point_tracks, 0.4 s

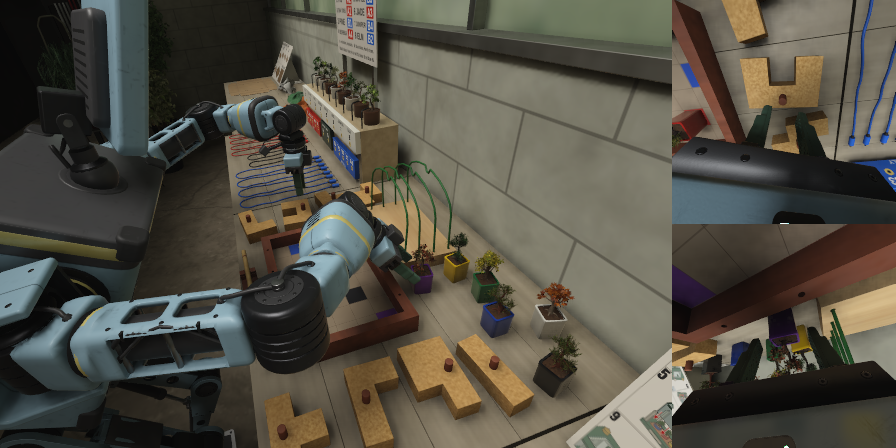R 166 97 782, 71 56 43, -6 -55 83, 64. L -107 -109 1051, 9 83 55, 6 -56 83, 34. Base. Camera 601, -8 -83 -56
0: (373.6, 237.1, 0.731)
1: (413.3, 278.9, 0.747)
2: (404.3, 254.5, 0.817)
10: (293.6, 149.4, 0.985)
11: (300.9, 182.7, 1.074)
12: (298.4, 191.2, 1.029)
base: (0.000, 0.000, 0.000)

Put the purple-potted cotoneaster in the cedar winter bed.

0: (379.4, 242.2, 0.739)
1: (418.5, 283.4, 0.756)
2: (409.2, 258.8, 0.826)
